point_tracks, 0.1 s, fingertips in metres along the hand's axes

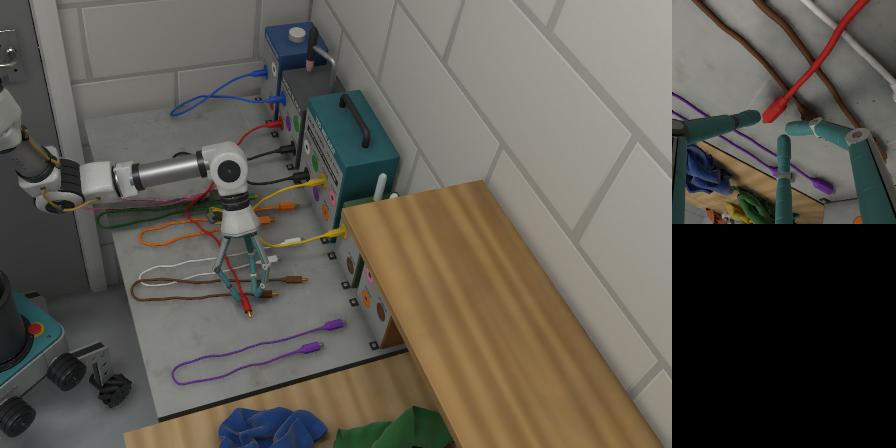R -183 150 1614, 13 92 36, 88 -27 38, 22, tips 0 -35 199, 7 4 199, -8 4 199. Base. Camera 1372, 13 -65 -75
0: (242.7, 241.1, 1.571)
1: (243.4, 293.7, 1.606)
2: (261.1, 287.8, 1.622)
3 thumb: (0.000, -0.035, 0.199)
4 index: (0.007, 0.004, 0.199)
5 middle: (-0.008, 0.004, 0.199)
base: (0.000, 0.000, 0.000)

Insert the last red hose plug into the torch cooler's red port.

0: (241.7, 247.6, 1.584)
1: (242.4, 299.2, 1.622)
2: (259.8, 293.0, 1.638)
3 thumb: (0.000, -0.035, 0.200)
5 middle: (-0.008, 0.004, 0.200)
